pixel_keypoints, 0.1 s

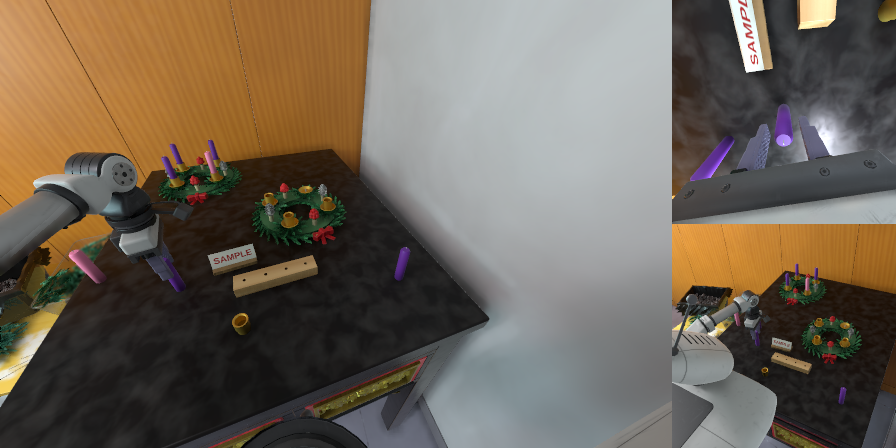R -377 94 511, 0 79 62, 49 54 -68, 41. Base. Head -18 38. Camera 470, 0 -79 -62

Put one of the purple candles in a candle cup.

R302498500331553485330570516 B500500500
